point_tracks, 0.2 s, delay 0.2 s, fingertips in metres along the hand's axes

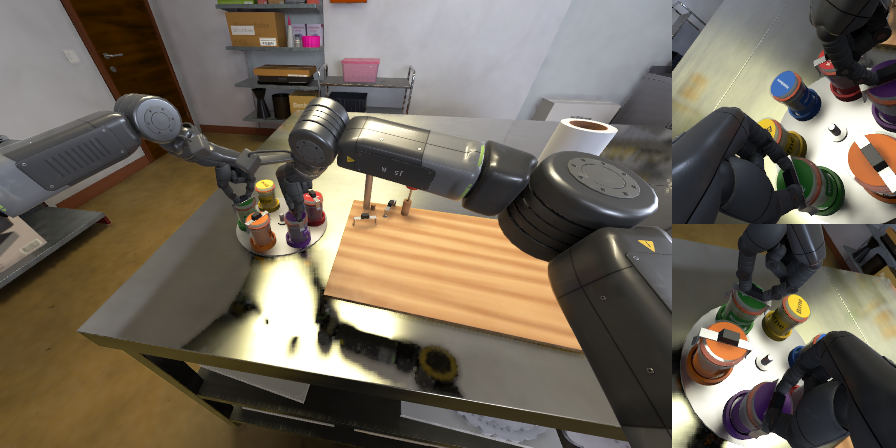R -91 -32 518, -1 76 65, -52 -56 65, 7, tips 15 32 124, 15 62 125, 6 45 63, -10 43 56, -22 42 51. L -223 -68 559, -1 75 66, -62 51 -60, 7, tips 15 -32 124, 16 -62 125, 7 -45 63, -10 -43 56, -22 -42 51. Base. Head 0 30. Camera 414, 0 -76 -65
0: (286.7, 157.1, 0.440)
1: (296.0, 211.8, 0.509)
2: (291.1, 205.4, 0.526)
3 thumb: (0.015, 0.032, 0.124)
4 index: (0.015, 0.062, 0.125)
5 middle: (0.006, 0.045, 0.063)
6 ring: (-0.010, 0.043, 0.056)
7 little: (-0.022, 0.042, 0.051)
10: (226.2, 144.9, 0.480)
11: (236.2, 196.6, 0.551)
12: (245.9, 191.7, 0.567)
13 thumb: (0.015, -0.032, 0.124)
14 index: (0.016, -0.062, 0.125)
15 middle: (0.007, -0.045, 0.063)
16 ring: (-0.010, -0.043, 0.056)
17 little: (-0.022, -0.042, 0.051)
base: (0.000, 0.000, 0.000)
head: (0.000, 0.529)

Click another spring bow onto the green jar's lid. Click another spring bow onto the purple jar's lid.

0: (285.9, 151.0, 0.432)
1: (296.0, 208.0, 0.500)
2: (290.0, 200.4, 0.521)
3 thumb: (0.015, 0.028, 0.124)
4 index: (0.015, 0.067, 0.125)
6 ring: (-0.010, 0.042, 0.056)
7 little: (-0.021, 0.041, 0.051)
10: (224.5, 139.9, 0.475)
11: (233.4, 193.5, 0.543)
12: (245.8, 187.3, 0.563)
13 thumb: (0.015, -0.026, 0.124)
14 index: (0.016, -0.068, 0.125)
15 middle: (0.007, -0.044, 0.066)
16 ring: (-0.010, -0.042, 0.058)
17 little: (-0.022, -0.041, 0.052)
head: (0.001, 0.528)
